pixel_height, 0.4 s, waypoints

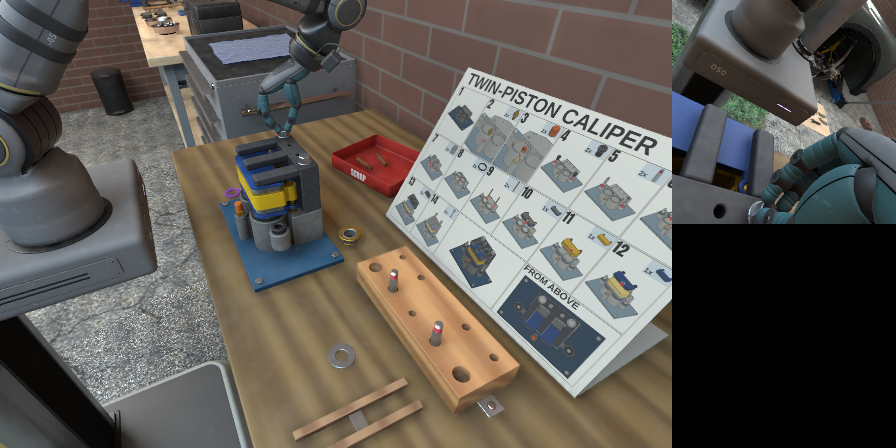R -101 271 630, 1 100 0, -100 1 6, 5, tips 15 31 103, 20 47 104, 5 51 104. Base. Camera 457, -2 62 79, 100 3 0

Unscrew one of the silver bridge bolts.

R283127181500501500527t497486502i500514501m500509501 B500500500
